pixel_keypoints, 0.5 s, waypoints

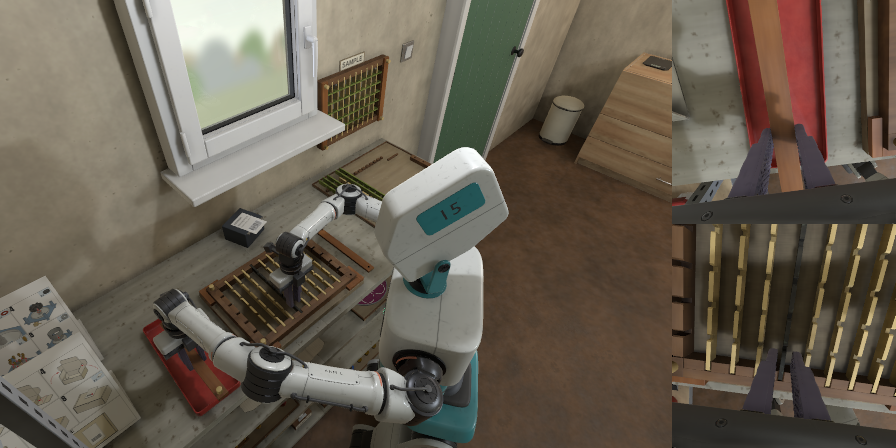R -136 244 1282, -3 72 69, 71 -48 52, 18. L -384 373 1092, -3 72 69, 71 -48 52, 29. Base. Camera 1147, 2 -72 -69

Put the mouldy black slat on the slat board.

R455586517 L350667500363698493357705507 B500500500
